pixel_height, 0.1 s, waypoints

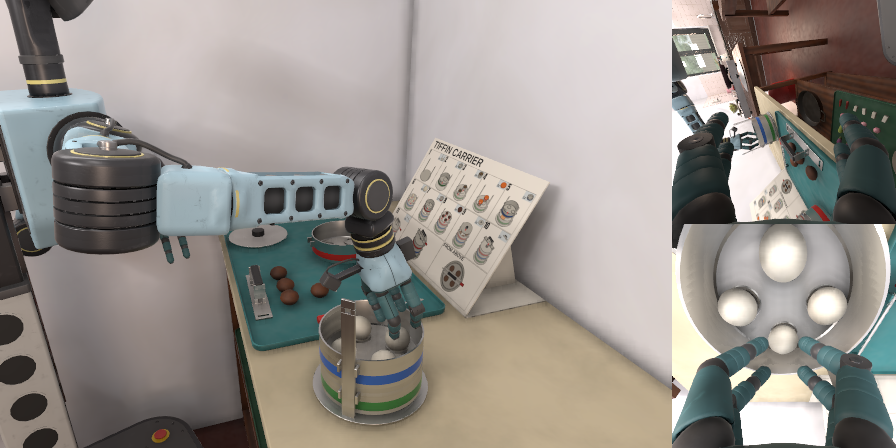R 90 408 611, 28 96 10, -33 0 94, 30, tips 19 -24 131, 19 23 131, -19 23 131, -19 -23 131. L -373 416 944, 38 42 -82, -1 89 45, 112, tips 19 66 131, 19 -66 131, -19 -66 131, -19 66 131. Base. Camera 523, 0 38 93, 100 1 0

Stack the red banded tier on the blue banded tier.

R397267199500499499492t500505499i500493499m500493499r500507499 L170237107500500500500m500500500
